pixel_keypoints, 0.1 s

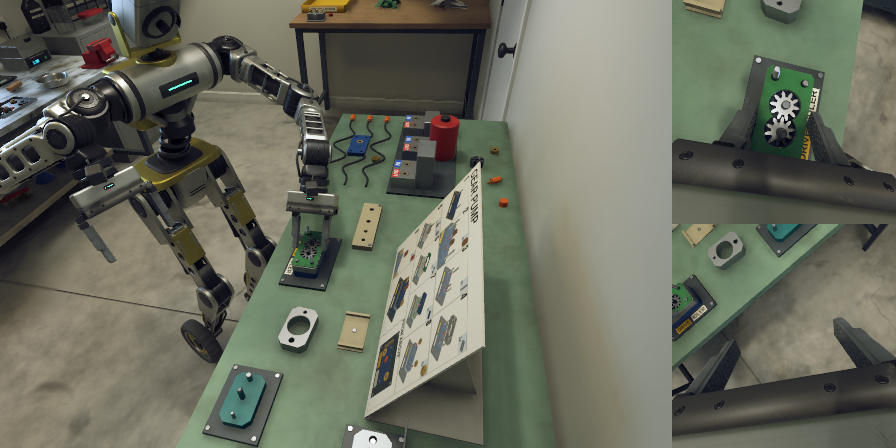R -365 26 769, 41 85 32, -64 53 -56, 110. L -60 47 957, -8 99 13, -97 -11 22, 58. Base. Camera 1558, -6 -76 -65

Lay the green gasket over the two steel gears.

L477451500454525502492531498 B500500500
